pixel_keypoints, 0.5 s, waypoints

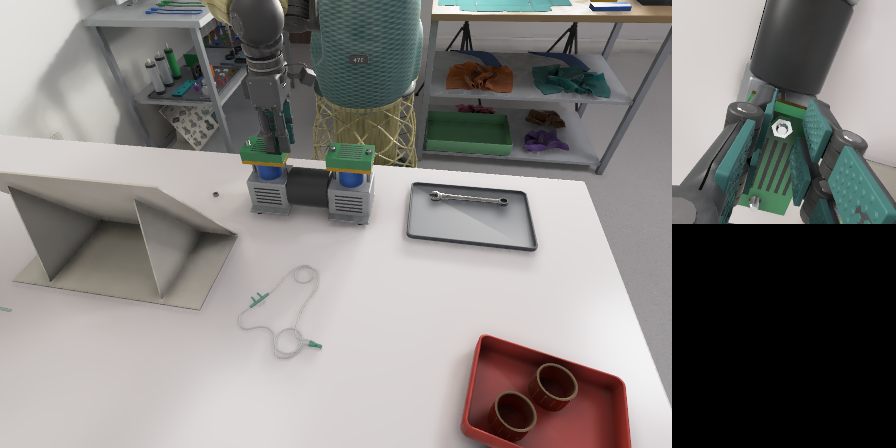R -116 -174 786, 6 71 70, -17 70 -69, 22. Base. Camera 603, -5 -70 -71

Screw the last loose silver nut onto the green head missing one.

R427276486442349498435375476
